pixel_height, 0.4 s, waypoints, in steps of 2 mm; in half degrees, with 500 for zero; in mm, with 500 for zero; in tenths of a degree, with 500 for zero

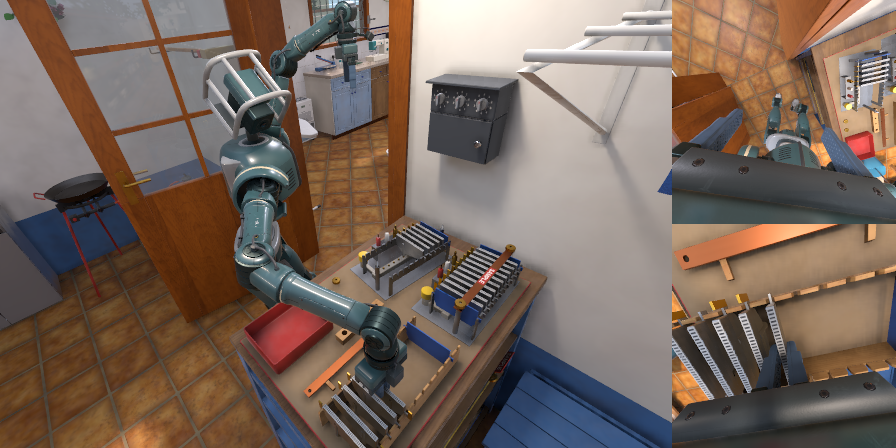R 39 700 366, 0 100 0, 73 0 68, 10. L 29 235 1233, 0 100 0, 14 0 -99, 110. Base. Camera 1683, -5 57 82, 100 9 0

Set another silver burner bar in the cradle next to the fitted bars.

R381386494500500500490 B500500500
